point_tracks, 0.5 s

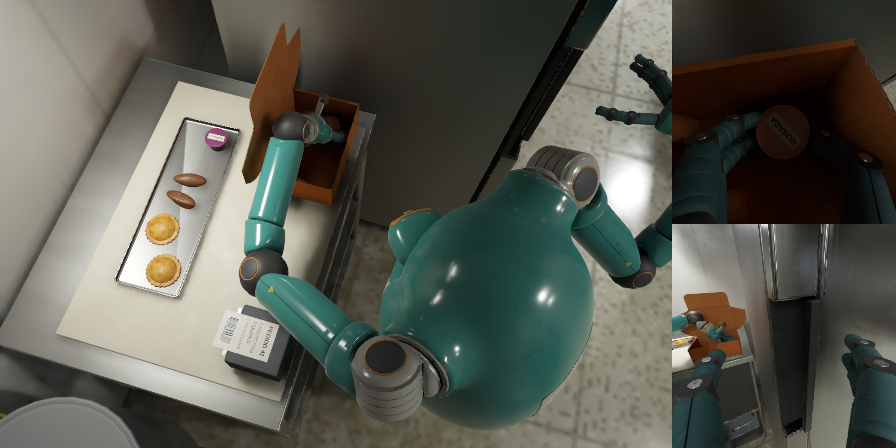R 565 -269 1095, -77 -56 30, 63 -71 30, 126, tips 0 -75 146, 12 74 147, -12 74 147. L -17 -232 1343, 32 -17 93, 85 48 -20, 44, tips 0 31 146, 12 -31 147, -12 -30 146. Base. Camera 1186, 1 -39 -92
0: (679.8, 116.8, 1.058)
1: (603.4, 110.6, 1.073)
2: (638.6, 63.5, 1.117)
3: (0.000, -0.075, 0.146)
4: (0.012, 0.074, 0.147)
5: (-0.012, 0.074, 0.147)
10: (310.2, 127.8, 1.231)
11: (339.2, 133.1, 1.337)
12: (316.7, 121.2, 1.350)
13: (0.000, 0.031, 0.146)
14: (0.012, -0.031, 0.147)
15: (-0.012, -0.030, 0.146)
base: (0.000, 0.000, 0.000)

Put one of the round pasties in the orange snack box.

0: (679.7, 116.8, 1.058)
1: (603.3, 110.7, 1.073)
2: (638.5, 63.5, 1.117)
10: (310.2, 127.6, 1.231)
11: (342.1, 134.5, 1.335)
12: (313.9, 119.6, 1.351)
13: (0.000, 0.039, 0.146)
14: (0.012, -0.038, 0.147)
15: (-0.012, -0.038, 0.146)
